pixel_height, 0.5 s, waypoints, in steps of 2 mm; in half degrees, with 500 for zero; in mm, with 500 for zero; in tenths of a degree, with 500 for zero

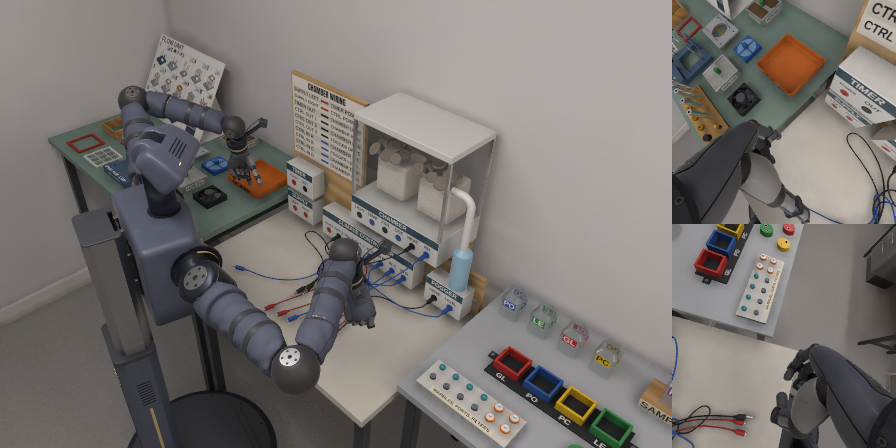R 69 1074 1035, -9 85 51, 43 50 -75, 9, tips 18 30 106, 18 64 108, 7 43 74, -10 40 66, -22 39 60. L -264 1076 1628, 39 85 -34, 43 -50 -75, 72, tips 15 12 123, 16 -106 124, 6 -44 74, -10 -40 66, -21 -39 60. Base. Camera 2133, 1 61 79, 100 -1 0

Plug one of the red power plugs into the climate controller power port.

R358310530500500500501t500501500i500500500m500500500r500500500l501501500 L253181528500500500499t500500500i500500500m500500500r500500499l499500501 B500500489
